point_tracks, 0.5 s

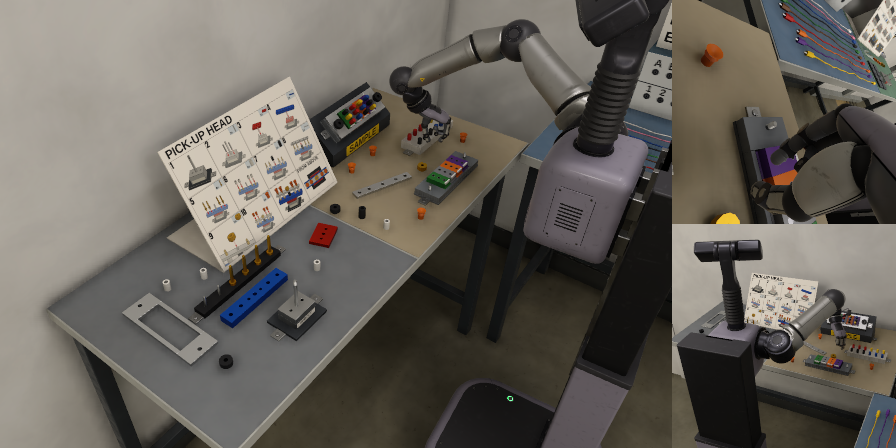R 265 -229 1643, 1 76 65, 100 0 -1, 11, tips 13 22 104, 13 54 105, 5 36 62, -8 34 55. Base. Camera 1833, 0 -76 -65
0: (438.7, 97.4, 1.566)
1: (428.4, 137.6, 1.643)
2: (439.9, 137.6, 1.643)
3: (0.013, 0.022, 0.104)
4: (0.013, 0.054, 0.105)
5: (0.005, 0.036, 0.062)
6: (-0.008, 0.034, 0.055)
base: (0.000, 0.000, 0.000)

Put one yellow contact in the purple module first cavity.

0: (434.8, 84.0, 1.621)
1: (425.7, 124.4, 1.695)
2: (434.8, 122.2, 1.704)
3: (0.013, 0.024, 0.104)
4: (0.013, 0.055, 0.105)
6: (-0.008, 0.034, 0.056)
